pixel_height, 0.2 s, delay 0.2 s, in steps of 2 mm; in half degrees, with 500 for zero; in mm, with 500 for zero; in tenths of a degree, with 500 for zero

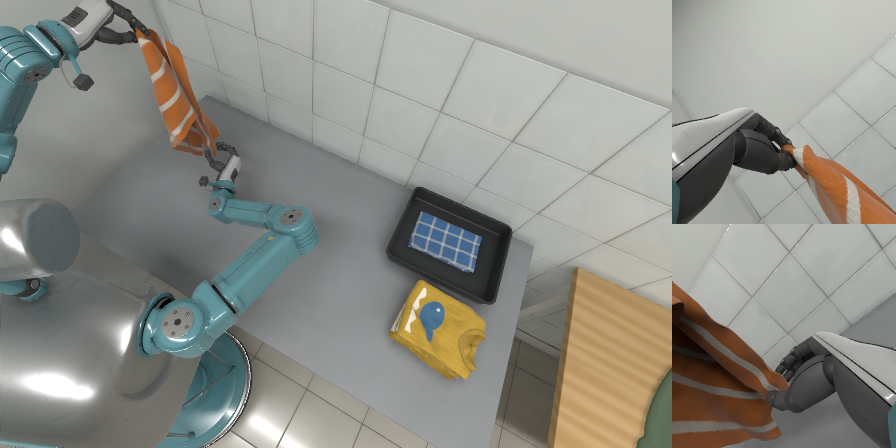R -328 766 666, -69 3 72, 72 0 69, 25, tips 15 25 125, 21 66 125, 5 65 126. L -393 415 674, 39 67 64, -35 74 -57, 0, tips 15 -43 125, 24 -54 126, 4 -43 124. Base. Camera 1692, 6 88 47, 100 -7 0

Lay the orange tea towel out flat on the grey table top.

R214149463500500500483t500509500i500492500m500491500 L139033638500500500501t503477490i496516493m500504498
